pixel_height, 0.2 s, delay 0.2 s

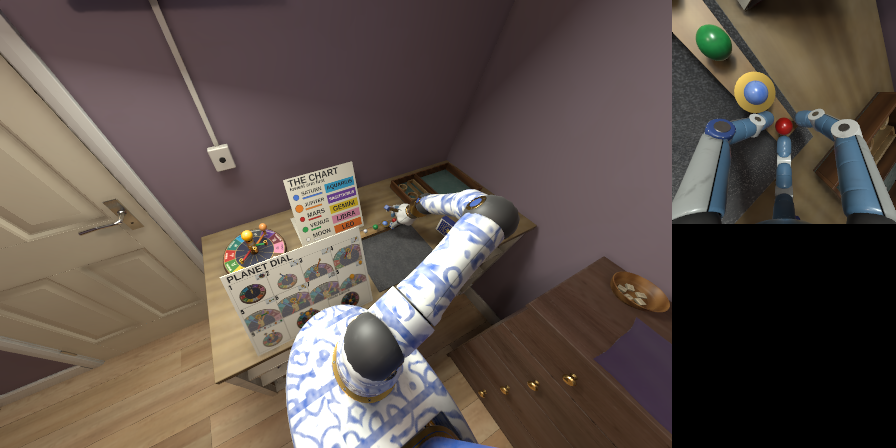R 269 761 677, -19 86 47, 67 -24 71, 29, tips 0 -22 147, 20 12 147, -19 11 146. Base. Camera 809, 0 76 65, 100 0 0

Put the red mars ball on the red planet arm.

R394219047500500500490t500504500i496497500m504497500
